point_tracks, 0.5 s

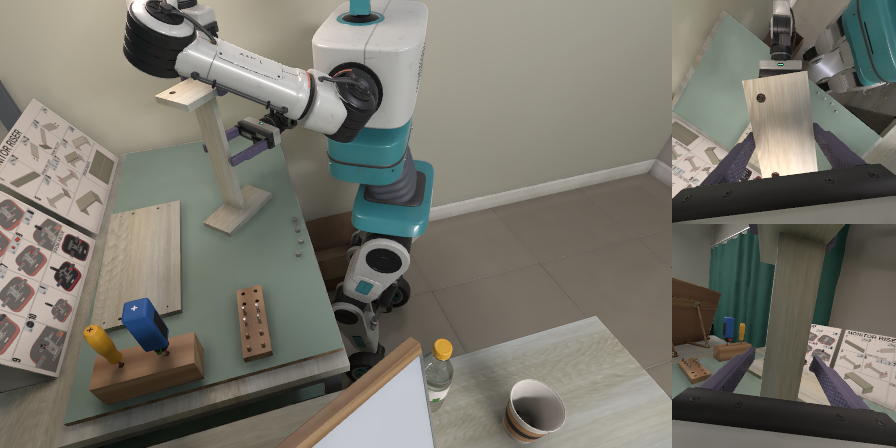R -311 -190 1027, -62 55 -56, -78 -41 47, 104. L -308 -325 885, 3 72 69, 87 32 -37, 100. Base. Camera 1534, -4 -72 -69
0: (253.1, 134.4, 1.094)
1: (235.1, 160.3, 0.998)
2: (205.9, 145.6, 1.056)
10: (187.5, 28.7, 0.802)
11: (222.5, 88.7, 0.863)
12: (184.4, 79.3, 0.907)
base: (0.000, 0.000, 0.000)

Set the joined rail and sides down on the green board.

0: (247.3, 142.4, 1.108)
1: (233.7, 159.0, 0.992)
2: (200.1, 146.9, 1.041)
10: (189.0, 27.4, 0.811)
11: (227.9, 78.9, 0.903)
12: (180.4, 85.9, 0.884)
base: (0.000, 0.000, 0.001)
